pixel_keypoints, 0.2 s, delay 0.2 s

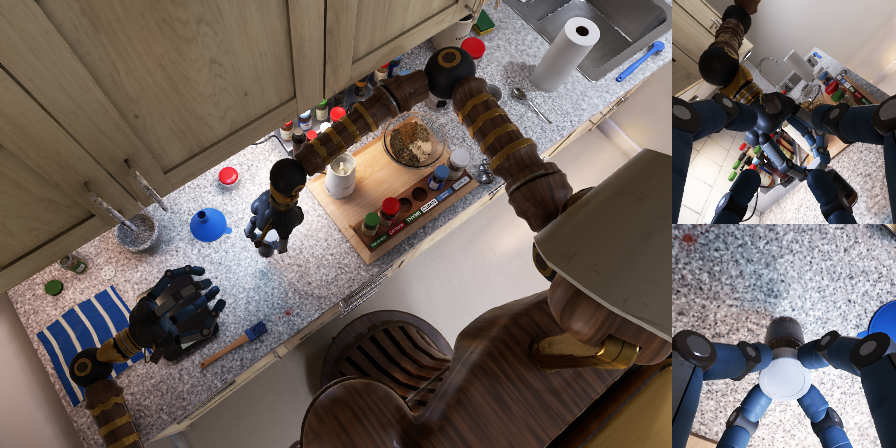R -177 29 1217, -26 47 84, -38 -85 36, 36, tips 0 -27 177, 28 1 177, 0 29 178, -28 0 178. L -287 146 1003, 80 -55 22, 59 78 -22, 67, tips 0 44 178, 43 0 179, 0 -43 179, -44 0 179. Base. Camera 1333, 3 -34 -94

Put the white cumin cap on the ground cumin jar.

R473459492457511474449492470t502530481i462498476m498455468r538502475 L348621513405599512383550513i500500499m500500500r500500499 B500500500
